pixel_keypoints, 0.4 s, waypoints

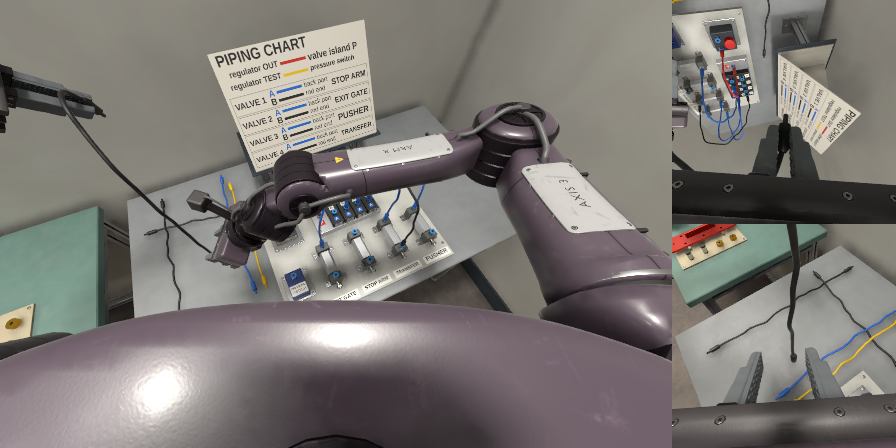R -248 45 503, -71 27 65, 10 -88 47, 43. L -387 -181 366, 50 -8 86, -36 -92 12, 11. Base. Head 0 62. Camera 1565, 0 -47 -88

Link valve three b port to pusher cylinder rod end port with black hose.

R415561771391575760403542741 L115265500245312498247330502 B500500500 E499500
